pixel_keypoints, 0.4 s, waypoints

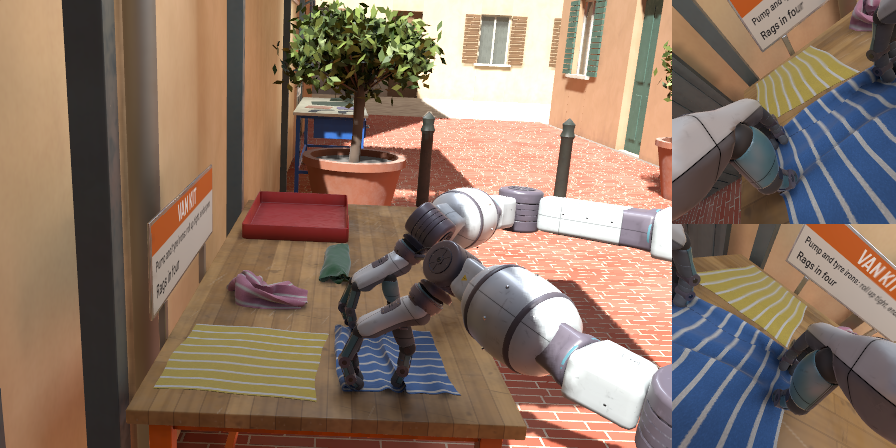R 75 221 1477, -5 97 26, -100 -5 -1, 36, tips 22 31 153, 30 87 154, 6 88 154. L 77 282 1249, -5 97 25, 100 5 1, 49, tips 21 -23 153, 30 -93 155, 5 -93 154. Base. Camera 1459, 4 -97 -26

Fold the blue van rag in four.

R536573500547651500518649500t500498500i500500500m500499500 L545636500560728500520725500t500503500i500499500m500500501 B500500500
